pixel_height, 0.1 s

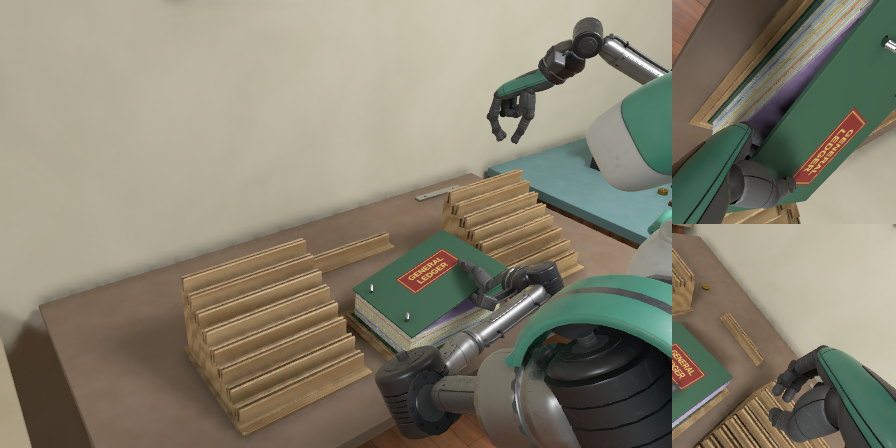R 346 382 1071, 1 100 0, -81 1 58, 12, tips 15 33 125, 23 60 125, 6 61 125, -10 40 66, -21 39 60. L 263 619 961, -44 -11 89, -2 -99 -14, 4, tips 15 -42 125, 21 -63 124, 2 -58 125, -13 -55 121, -28 -59 110. Base. Camera 738, 1 48 88, 100 -2 0

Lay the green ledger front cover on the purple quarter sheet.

R508134356500500500499t500500500i500499500m500501500r500500499l499500500 L464263124498500500509t499507499i500494500m500495499r500492500l500493500 B500500500
